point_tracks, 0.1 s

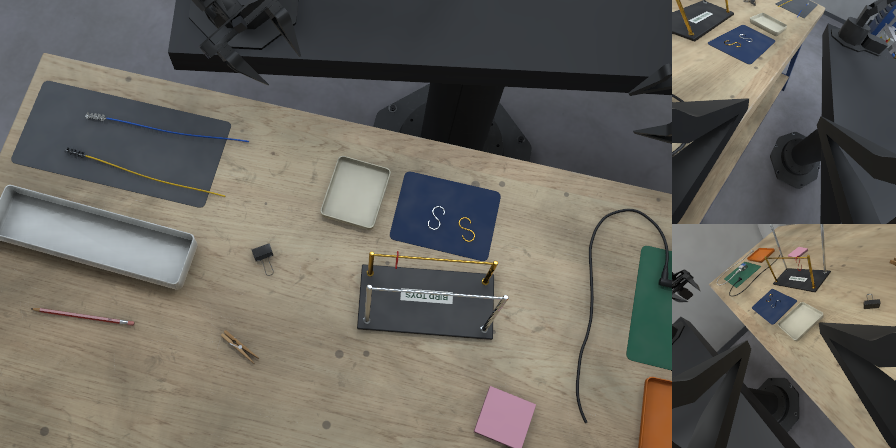R -89 -248 1309, 64 72 26, -73 68 -8, 66. L 491 -181 1356, -85 16 51, 0 -95 31, 66. Camera 1346, -2 -34 -94
0: (226.4, 3.3, 1.278)
1: (298.4, 45.9, 1.312)
2: (257.7, 82.3, 1.305)
10: (718.6, 93.4, 1.295)
11: (635.7, 87.3, 1.369)
12: (641.6, 135.7, 1.343)

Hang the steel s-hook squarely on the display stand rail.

0: (228.7, 6.1, 1.278)
1: (300.5, 48.7, 1.313)
2: (259.8, 85.1, 1.308)
